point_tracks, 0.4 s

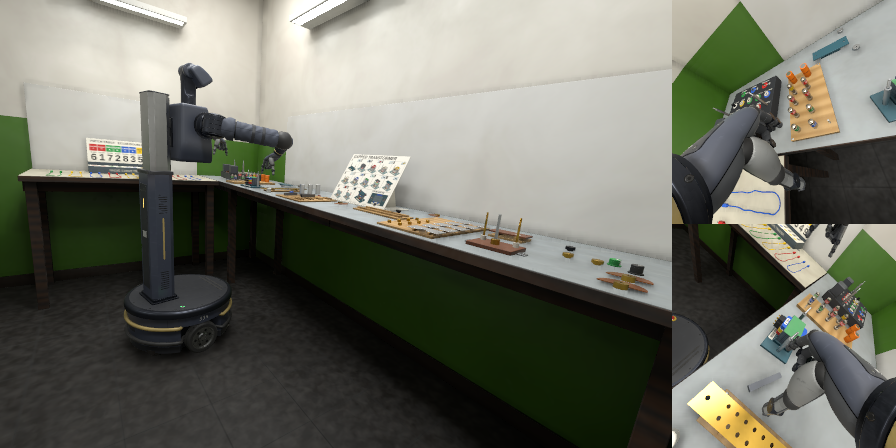R -437 -329 1969, -15 98 11, -79 -19 58, 65, tips 15 -7 124, 15 101 125, 6 43 74, -10 40 66, -22 39 60. L -811 -496 2164, -8 98 19, -52 12 -84, 62, tips 15 5 125, 15 -99 126, 6 -44 74, -10 -40 66, -21 -39 60. Base. Camera 1025, 8 -98 -19
0: (268.9, 152.6, 1.956)
1: (271.0, 172.1, 1.945)
2: (262.2, 170.9, 1.994)
3: (0.015, -0.007, 0.124)
4: (0.015, 0.101, 0.125)
5: (0.006, 0.043, 0.074)
6: (-0.010, 0.040, 0.066)
7: (-0.022, 0.039, 0.060)
10: (219.6, 134.6, 2.141)
11: (214.5, 151.8, 2.130)
12: (224.3, 152.7, 2.199)
13: (0.015, 0.005, 0.125)
14: (0.015, -0.099, 0.126)
15: (0.006, -0.044, 0.074)
16: (-0.010, -0.040, 0.066)
17: (-0.021, -0.039, 0.060)
base: (0.000, 0.000, 0.000)

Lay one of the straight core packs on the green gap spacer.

0: (274.7, 154.8, 1.976)
1: (268.7, 172.3, 1.940)
2: (265.1, 171.4, 2.013)
3: (0.015, -0.008, 0.124)
6: (-0.010, 0.041, 0.066)
7: (-0.021, 0.039, 0.060)
10: (219.6, 134.6, 2.141)
11: (214.6, 151.8, 2.130)
12: (224.3, 152.6, 2.198)
14: (0.015, -0.099, 0.125)
